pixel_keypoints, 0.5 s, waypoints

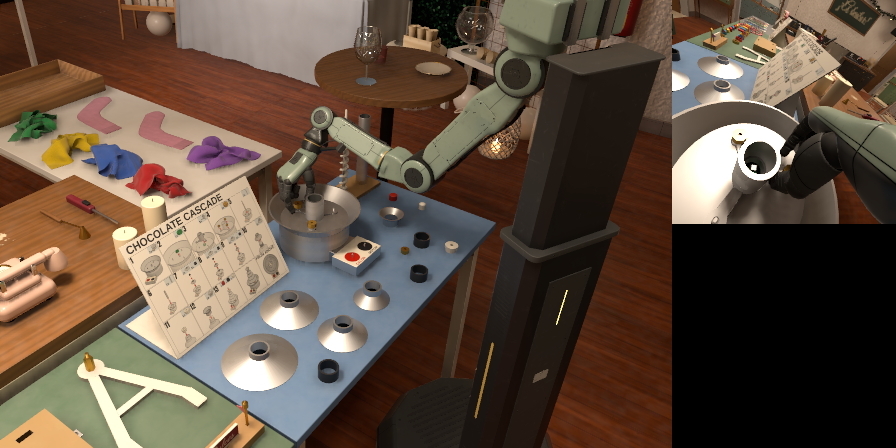R -109 -54 1838, 7 89 44, -83 29 -47, 16, tips 21 32 149, 20 81 150, 8 53 90, -13 48 79. Base. Camera 1113, 3 -83 -56

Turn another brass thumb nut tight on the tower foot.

R460407515469461514458465515t499500500i500499500m500500500r500500500 B500500500
